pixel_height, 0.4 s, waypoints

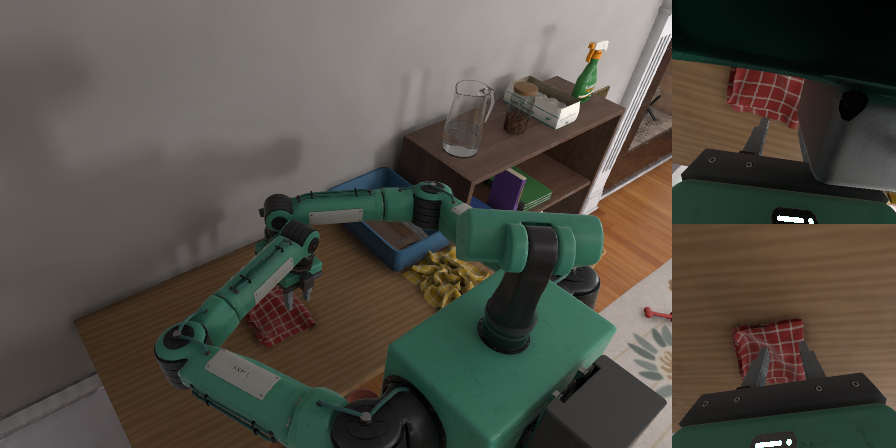R -113 1066 1004, -4 100 -2, 77 5 63, 44. L -56 1069 916, -3 100 -3, 78 4 62, 44. Base. Camera 1158, 3 66 75, 100 -4 0

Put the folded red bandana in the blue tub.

R284279049496500504500 L305304047497501505500 B500500500
